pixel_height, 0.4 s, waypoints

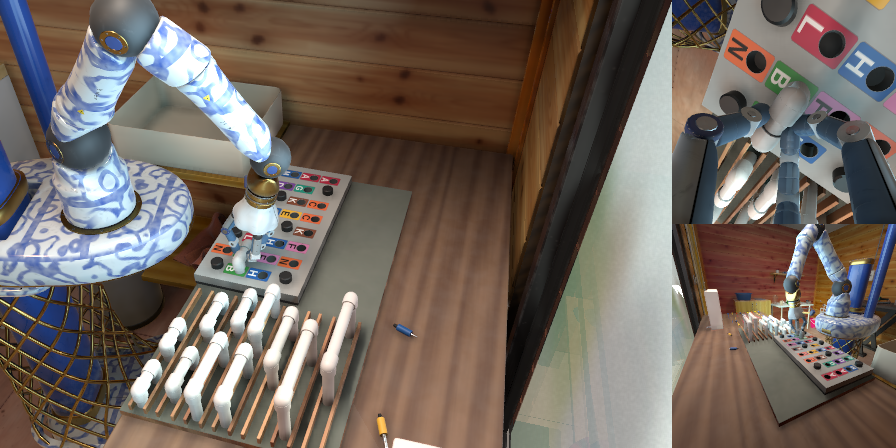R -179 847 895, -26 96 4, 93 26 -24, 12, tips 0 -21 147, 7 11 142, -3 8 141. Base. Camera 920, 0 65 76, 100 -1 0

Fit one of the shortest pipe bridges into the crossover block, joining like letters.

R247257057500500500506t500533480i476479478m520483480 B500500500
